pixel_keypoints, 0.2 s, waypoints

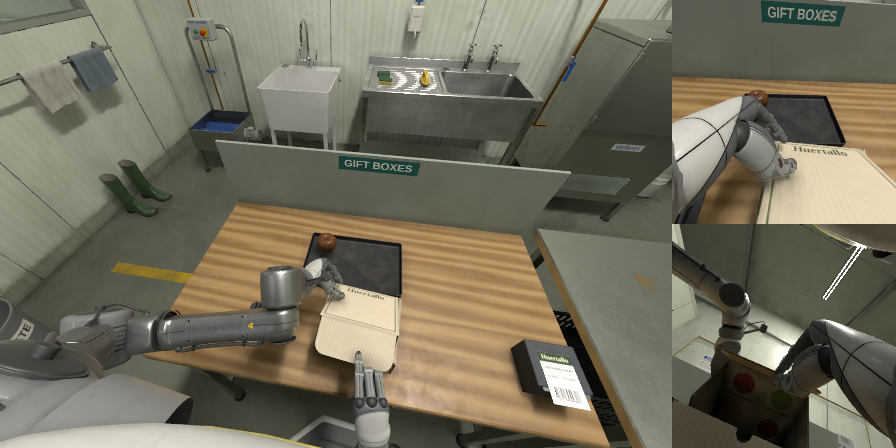R 52 295 562, -4 -73 68, 0 -69 -73, 0, tips 17 40 134, 19 54 135, 7 48 68, -11 47 60. L 11 172 704, 57 61 55, 9 62 -78, 16, tips 15 -28 134, 17 -74 136, 6 -47 80, -11 -43 71. Camera 780, 0 -68 -73

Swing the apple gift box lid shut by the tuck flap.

R527799523521702531521697534t500499500i501500500m500499500r500499500 L476561509504604503502584512t500500501i500500500m500500500r500500500
